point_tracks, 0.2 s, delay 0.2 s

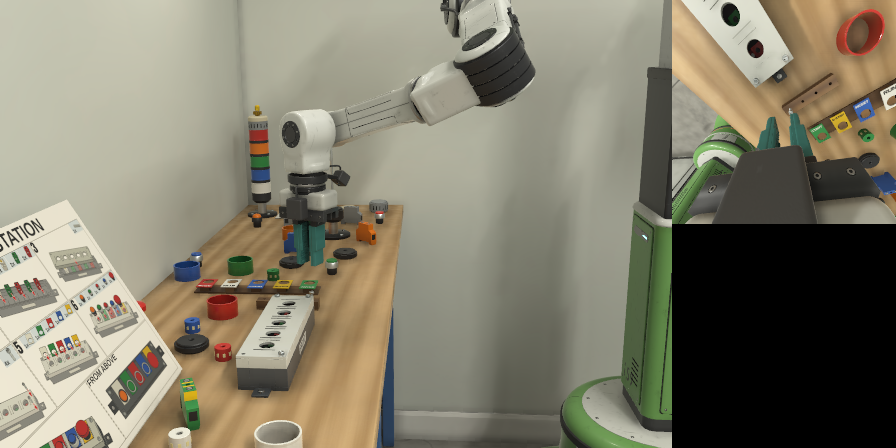R -47 59 1278, 2 97 23, -85 -10 52, 19. Base. Camera 459, -3 -97 -23
0: (307.0, 190.4, 1.250)
1: (318.2, 257.5, 1.267)
2: (300.1, 254.8, 1.288)
base: (0.000, 0.000, 0.000)

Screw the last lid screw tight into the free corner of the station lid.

0: (308.4, 197.8, 1.272)
1: (320.6, 262.9, 1.294)
2: (300.4, 261.5, 1.305)
